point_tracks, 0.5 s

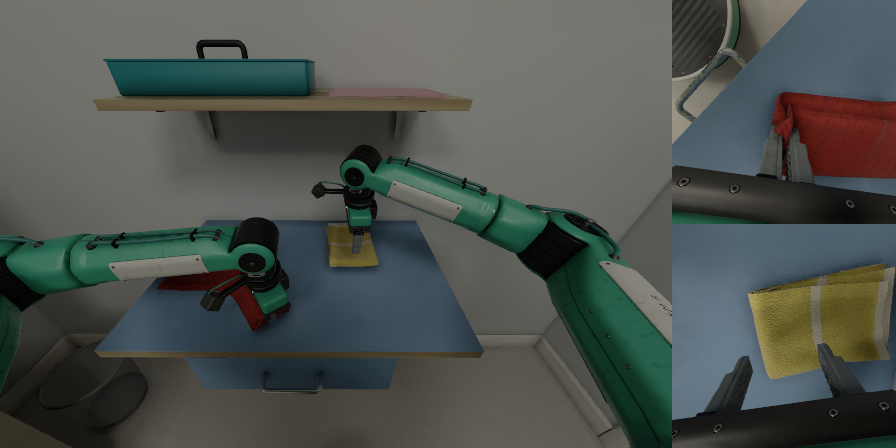R 49 36 622, -1 72 69, -7 -69 72, 70. L -144 198 516, -6 79 62, -59 -53 62, 5. Base. Head 0 33. Camera 1285, 0 -83 -55
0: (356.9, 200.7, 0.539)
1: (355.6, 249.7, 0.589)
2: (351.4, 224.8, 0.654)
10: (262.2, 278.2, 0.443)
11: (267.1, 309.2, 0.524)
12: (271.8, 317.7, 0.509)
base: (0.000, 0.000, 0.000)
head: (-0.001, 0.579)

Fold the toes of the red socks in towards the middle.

0: (356.6, 200.6, 0.539)
1: (355.4, 249.6, 0.590)
2: (351.2, 224.7, 0.654)
10: (221.2, 230.8, 0.455)
11: (239.8, 275.0, 0.522)
12: (244.3, 278.6, 0.509)
